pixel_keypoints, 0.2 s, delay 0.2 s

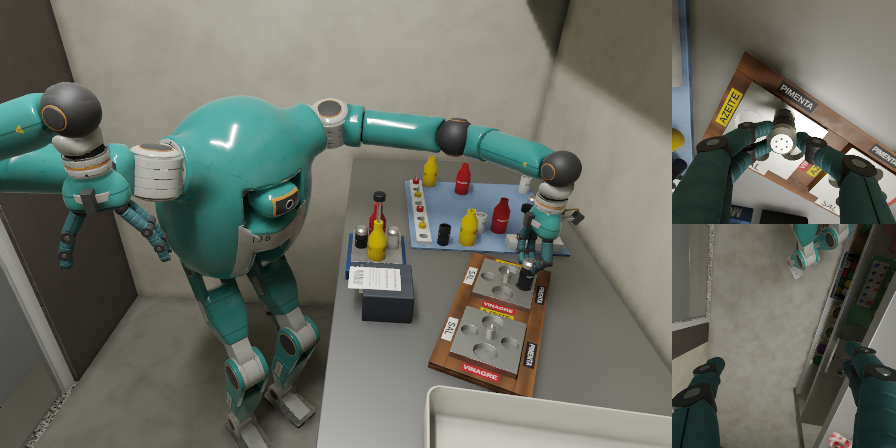R -351 49 722, 0 85 52, 98 -11 17, 126, tips 0 -75 146, 12 74 147, -12 74 147. L 438 87 1013, -1 83 56, 6 55 -83, 20, tips 0 19 144, 12 -18 146, -12 -19 146. Base. Camera 707, 0 -85 -53

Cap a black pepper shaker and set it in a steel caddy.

L706497506694568513689557500t500460473i500533483m500537480 B500500500
